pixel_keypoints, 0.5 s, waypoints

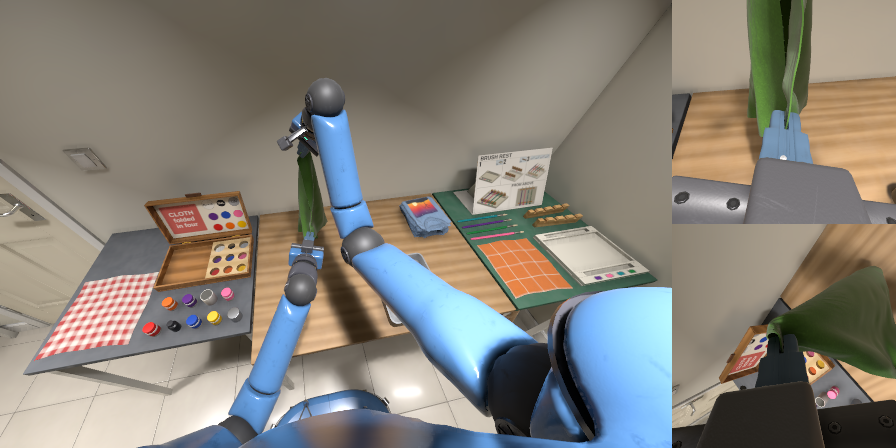R -95 -212 652, -33 15 93, 74 66 16, 2. L -86 43 733, 0 -52 86, 99 13 8, 2. Base. Camera 845, 0 -68 -74

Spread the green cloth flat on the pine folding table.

R484362536469392525472397523 L455552455466519466463517466 B500500500
